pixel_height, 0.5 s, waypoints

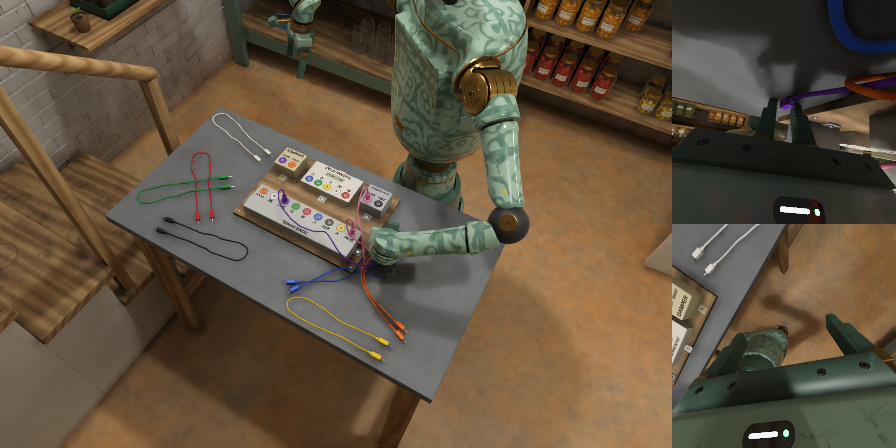R -130 997 1348, -20 98 -6, -32 -1 95, 110. L 169 1179 810, 19 71 67, -96 0 27, 20. Base. Camera 1195, 0 81 58, 100 0 0

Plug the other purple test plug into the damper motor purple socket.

R294062198 L391234055499500500504 B500500500
